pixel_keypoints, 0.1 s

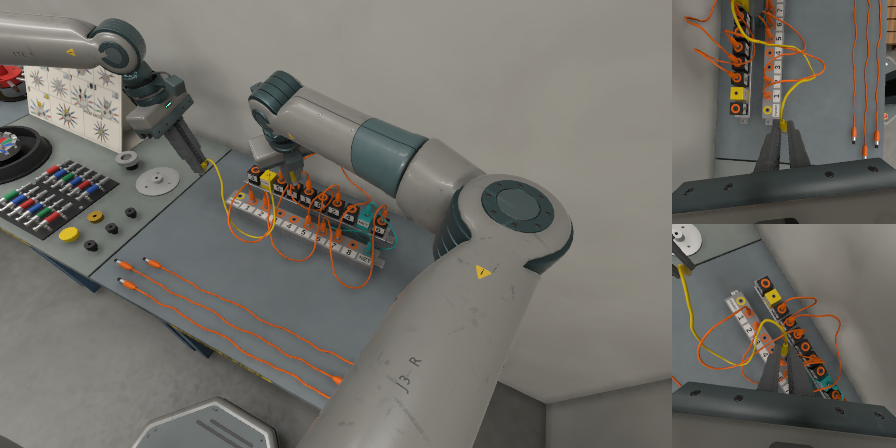R -100 -110 692, -7 26 96, 91 -37 16, 13. L -321 -140 708, 18 62 76, -26 78 -57, 13. Base. Camera 682, 8 -61 -79

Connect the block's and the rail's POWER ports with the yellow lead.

R439366547439396545446394541 L339333533374402522378394512 B500500500
